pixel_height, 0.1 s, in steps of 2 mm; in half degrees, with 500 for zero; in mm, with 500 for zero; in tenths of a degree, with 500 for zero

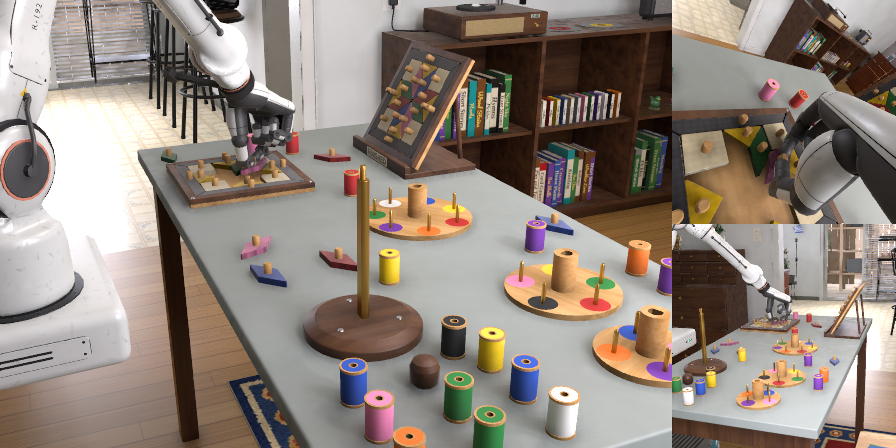R -166 462 1477, 2 100 5, 40 -5 91, 0, tips 25 50 154, 27 78 156, 9 64 89, -14 61 79, -31 59 72. Base. Camera 1246, -1 37 93, 100 1 0

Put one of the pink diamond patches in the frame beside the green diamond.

R256165391500500500501t501507497i501495498m500500500r500500500l501500500 B500500500
